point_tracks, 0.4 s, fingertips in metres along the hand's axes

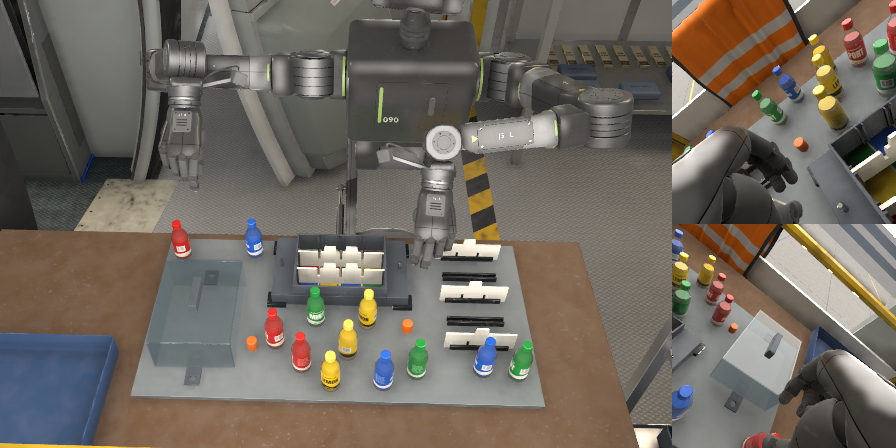R -267 -90 1283, 0 73 69, -3 69 -73, 20, tips 15 23 125, 15 71 125, 6 44 75, -10 40 66, -22 39 60. L 162 59 1289, -4 70 71, 8 -70 70, 15, tips 15 -32 125, 24 -62 125, 6 -62 125, -10 -40 66, -22 -39 59. Base. Camera 1087, 0 -69 -73
0: (186.9, 125.1, 1.201)
1: (198.3, 170.0, 1.298)
2: (194.5, 183.2, 1.269)
3 thumb: (0.015, 0.023, 0.125)
4 index: (0.015, 0.071, 0.125)
5 middle: (0.006, 0.044, 0.075)
6 ring: (-0.010, 0.040, 0.066)
7 little: (-0.022, 0.039, 0.060)
10: (427.5, 208.8, 1.204)
11: (418.6, 246.8, 1.302)
12: (418.7, 259.9, 1.277)
13 thumb: (0.015, -0.032, 0.125)
14 index: (0.024, -0.062, 0.125)
15 middle: (0.006, -0.062, 0.125)
16 ring: (-0.010, -0.040, 0.066)
17 little: (-0.022, -0.039, 0.059)
base: (0.000, 0.000, 0.000)

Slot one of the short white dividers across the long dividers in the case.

0: (187.2, 125.1, 1.201)
1: (198.5, 170.1, 1.298)
2: (194.7, 183.2, 1.269)
3 thumb: (0.015, 0.022, 0.125)
4 index: (0.015, 0.072, 0.125)
7 little: (-0.021, 0.039, 0.060)
10: (476.5, 222.5, 1.191)
11: (465.6, 261.0, 1.287)
12: (467.5, 274.4, 1.262)
13 thumb: (0.015, -0.033, 0.125)
14 index: (0.023, -0.062, 0.125)
15 middle: (0.007, -0.061, 0.125)
16 ring: (-0.010, -0.041, 0.066)
17 little: (-0.021, -0.039, 0.059)
